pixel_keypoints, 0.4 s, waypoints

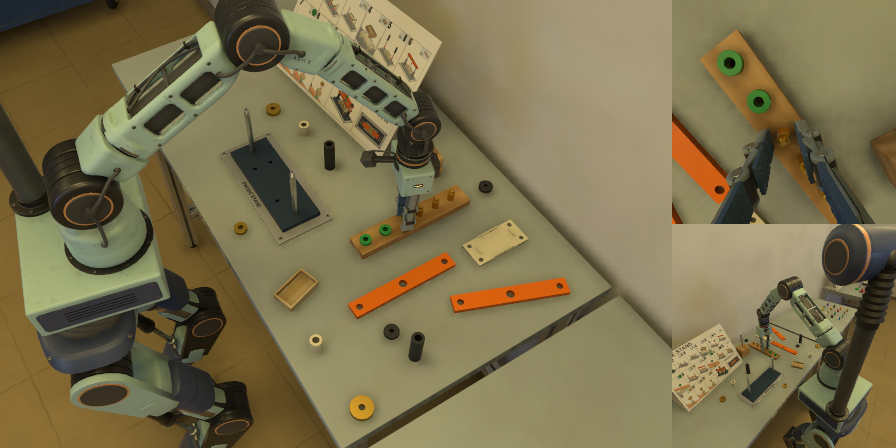R 141 -18 1399, 0 58 81, -18 -80 58, 28. Base. Camera 1168, -1 -59 -81

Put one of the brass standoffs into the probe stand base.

R573429501569493505566477496
